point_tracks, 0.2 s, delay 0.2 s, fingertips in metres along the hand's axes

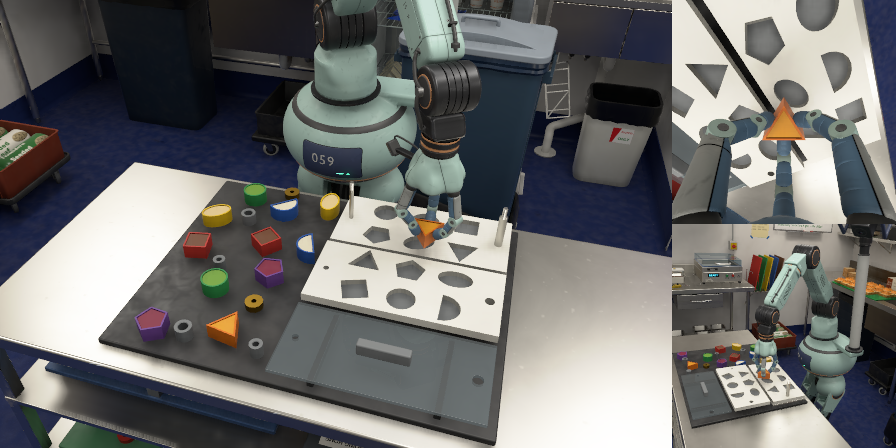R 156 3 1012, -1 78 62, 97 -14 20, 25, tips 0 -21 146, 18 10 147, -17 10 146. Base. Camera 711, 0 -79 -61
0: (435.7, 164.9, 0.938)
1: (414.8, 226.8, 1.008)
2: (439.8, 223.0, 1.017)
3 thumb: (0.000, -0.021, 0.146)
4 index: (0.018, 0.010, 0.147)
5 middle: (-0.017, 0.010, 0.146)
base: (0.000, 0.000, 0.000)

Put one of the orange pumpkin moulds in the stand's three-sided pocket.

0: (470.7, 172.7, 0.954)
1: (452.3, 232.6, 1.025)
2: (468.7, 230.2, 1.031)
3 thumb: (0.000, -0.012, 0.142)
4 index: (0.007, 0.003, 0.141)
5 middle: (-0.007, 0.004, 0.141)
